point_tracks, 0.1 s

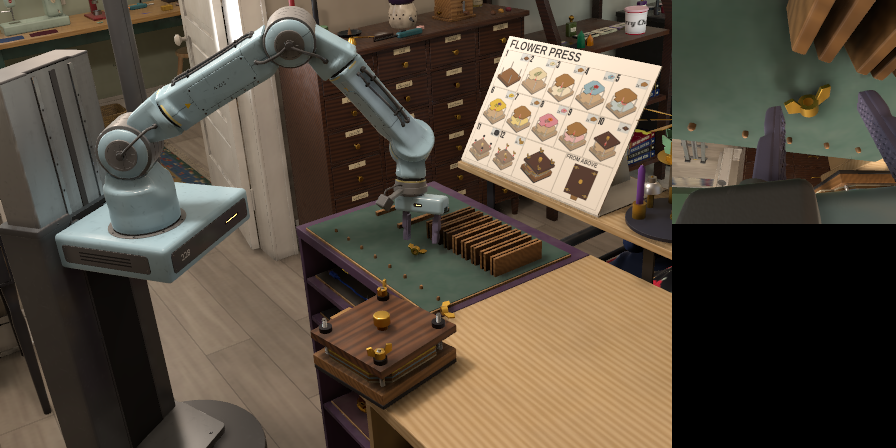R 155 21 1675, 0 97 25, 89 11 -44, 52. Base. Camera 788, -10 -90 -42
0: (409.8, 177.2, 1.645)
1: (392.9, 231.2, 1.691)
2: (424.8, 235.1, 1.659)
base: (0.000, 0.000, 0.000)

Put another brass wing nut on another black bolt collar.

0: (409.0, 185.6, 1.649)
1: (392.2, 239.2, 1.695)
2: (423.8, 243.4, 1.663)
